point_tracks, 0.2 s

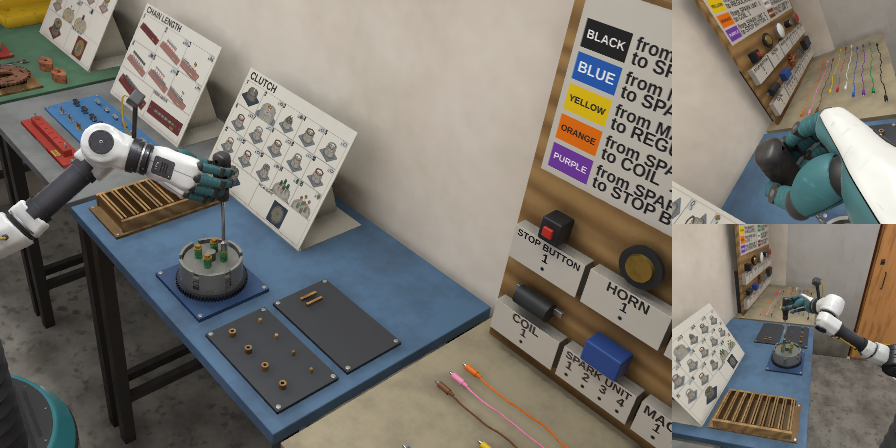R -216 -101 1376, 69 6 72, 64 41 -64, 24, tips 16 27 124, 21 66 125, 4 67 125, -12 65 121, -28 64 109. Base. Camera 1852, 7 -82 -57
0: (168.1, 162.6, 1.289)
1: (215.6, 166.0, 1.390)
2: (228.2, 174.5, 1.361)
3: (0.016, 0.027, 0.124)
4: (0.021, 0.066, 0.125)
5: (0.004, 0.067, 0.125)
6: (-0.012, 0.065, 0.121)
7: (-0.028, 0.064, 0.109)
base: (0.000, 0.000, 0.000)

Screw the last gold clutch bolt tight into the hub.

0: (166.2, 161.1, 1.292)
1: (217.6, 167.1, 1.385)
2: (225.3, 173.1, 1.366)
3: (0.018, 0.056, 0.114)
4: (0.020, 0.050, 0.119)
5: (0.005, 0.058, 0.122)
6: (-0.012, 0.062, 0.121)
7: (-0.027, 0.064, 0.109)
